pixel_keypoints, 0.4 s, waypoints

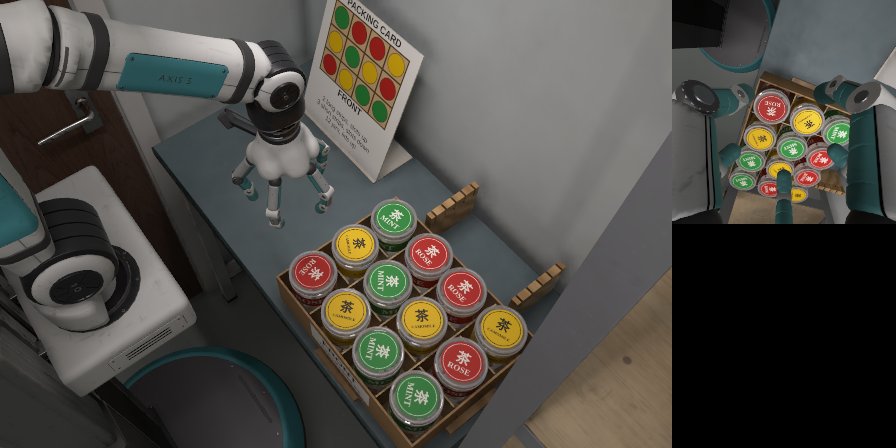R -75 -54 1001, 2 52 85, 100 -9 2, 99, tips 0 -57 146, 55 -18 146, 34 46 147, -34 47 147, -55 -18 146. Base. Camera 1155, -2 -52 -85

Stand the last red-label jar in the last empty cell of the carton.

R442362490411438492488433490t500499500i501500500m500501500r500501500l500500500 B500500500
